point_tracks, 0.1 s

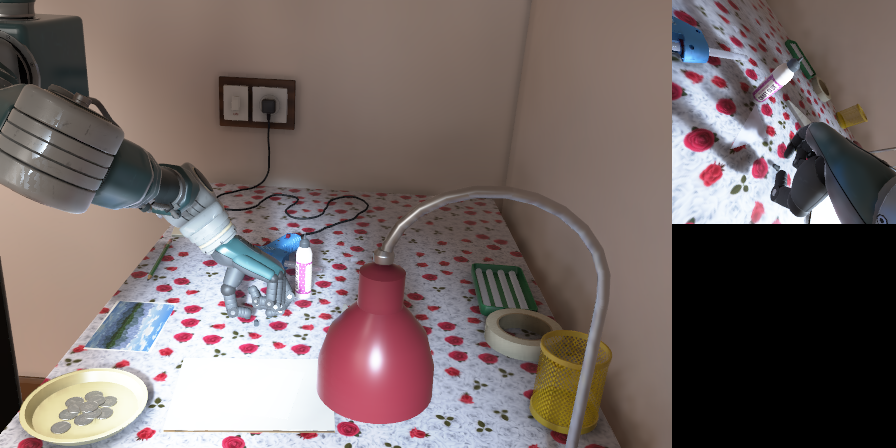R -117 146 994, -1 98 18, 99 -2 16, 9, tips 18 30 107, 18 65 108, 6 43 74, -10 40 66, -21 39 59. Camera 1249, 4 -93 -36
0: (256.7, 241.9, 0.972)
1: (247.7, 320.1, 0.992)
2: (267.1, 319.3, 0.997)
3: (0.018, 0.030, 0.107)
4: (0.018, 0.065, 0.108)
5: (0.006, 0.043, 0.074)
6: (-0.010, 0.040, 0.066)
7: (-0.021, 0.039, 0.059)

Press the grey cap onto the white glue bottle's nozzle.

0: (256.4, 238.2, 0.989)
1: (247.8, 318.3, 0.988)
2: (267.2, 317.6, 0.993)
4: (0.018, 0.064, 0.108)
5: (0.006, 0.043, 0.073)
6: (-0.010, 0.041, 0.065)
